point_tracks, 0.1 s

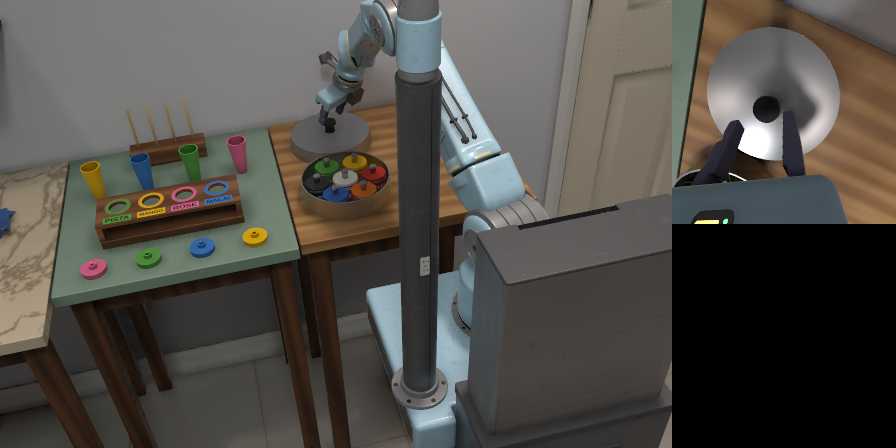R 5 -273 1685, -21 56 80, 68 -50 53, 48. Base. Camera 1798, -8 -77 -63
0: (348.6, 72.3, 1.589)
1: (327.5, 114.9, 1.667)
2: (346.8, 103.1, 1.703)
base: (0.000, 0.000, 0.000)

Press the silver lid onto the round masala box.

0: (346.4, 79.5, 1.605)
1: (325.6, 121.3, 1.684)
2: (344.8, 109.5, 1.720)
